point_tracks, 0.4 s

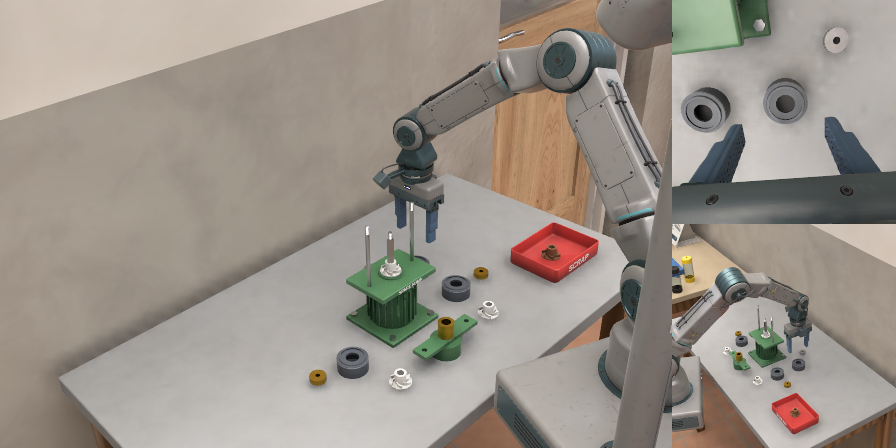R 165 10 1581, 5 86 51, -65 -36 67, 72. Camera 1719, -6 -86 -51
0: (415.0, 176.1, 1.520)
1: (431.5, 236.0, 1.551)
2: (399.2, 220.0, 1.612)

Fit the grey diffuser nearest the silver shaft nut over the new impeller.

0: (415.3, 197.9, 1.549)
1: (431.8, 256.2, 1.580)
2: (399.5, 240.1, 1.640)
